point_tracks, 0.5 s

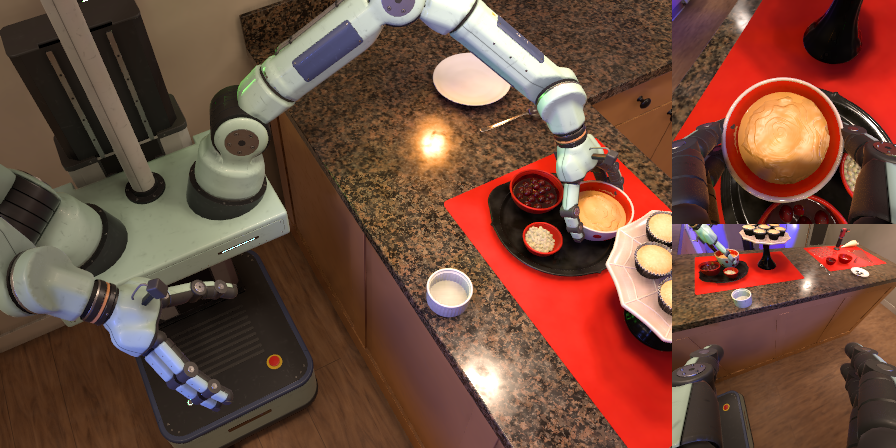R -176 179 962, 78 37 50, 2 79 -62, 152, tips 0 -92 177, 15 90 178, -15 90 178. L 539 -30 1314, 44 76 48, -64 64 -42, 121, tips 0 72 177, 15 -73 178, -15 -69 179. Camera 2047, -4 -58 -81
0: (146.3, 316.8, 0.902)
1: (224.6, 291.9, 1.015)
2: (213.8, 394.1, 0.909)
3: (0.000, -0.092, 0.177)
4: (0.015, 0.090, 0.178)
5: (-0.015, 0.090, 0.178)
10: (578.5, 162.5, 1.256)
11: (577.1, 230.5, 1.284)
12: (608.7, 188.0, 1.344)
13: (0.000, 0.072, 0.177)
14: (0.015, -0.073, 0.178)
15: (-0.015, -0.069, 0.179)

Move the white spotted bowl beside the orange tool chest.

0: (146.1, 316.8, 0.902)
1: (224.5, 291.9, 1.014)
2: (213.7, 394.0, 0.908)
10: (581.8, 154.2, 1.237)
11: (582.1, 221.2, 1.268)
12: (610.7, 182.9, 1.321)
13: (0.000, 0.056, 0.179)
14: (0.015, -0.054, 0.180)
15: (-0.015, -0.054, 0.180)
